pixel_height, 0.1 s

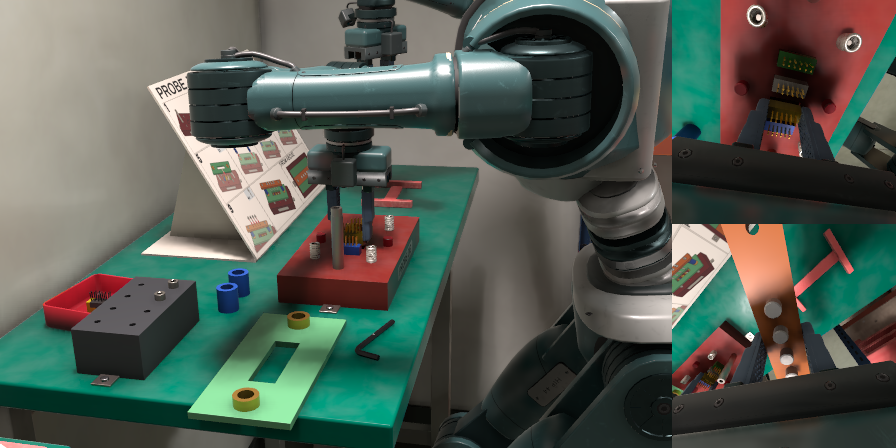R 63 257 1410, 0 100 0, 68 0 73, 40. L 10 391 1113, 0 100 0, 97 0 -24, 35. Base. Camera 456, -1 32 95, 100 3 0

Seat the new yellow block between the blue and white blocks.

R376097200500500500490 L351231063500500500465 B500500500
